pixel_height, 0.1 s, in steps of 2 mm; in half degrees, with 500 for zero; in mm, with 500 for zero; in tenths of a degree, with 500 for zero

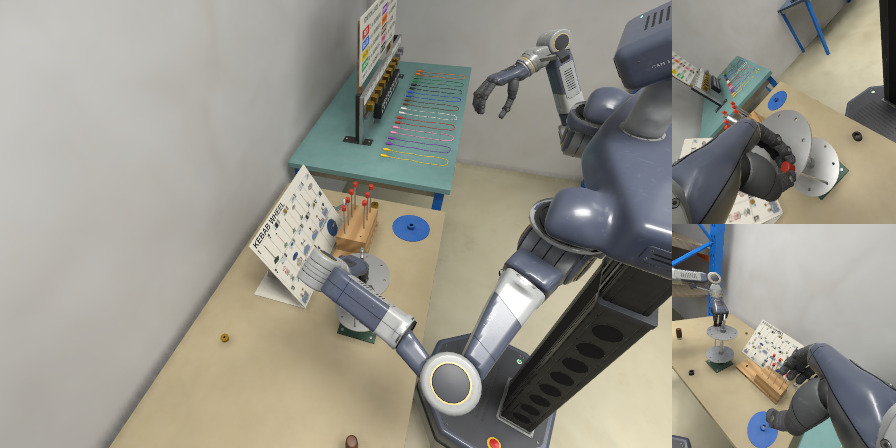R 437 520 970, -23 91 -35, -97 -26 -3, 50, tips 15 14 124, 21 80 125, 4 79 126, -12 80 122, -28 82 109. L 22 766 526, 0 100 2, -55 2 -84, 7, tips 15 -34 124, 24 -54 125, 6 -57 125, -10 -43 56, -22 -42 50. Base. Camera 1753, -3 71 71, 100 4 0

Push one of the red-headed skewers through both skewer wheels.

R491111616500500500499t500500500i500499501m500500500r500500500 L355289493500500500493t501489497i499505498m499507497r500500500l500500500 B500500500
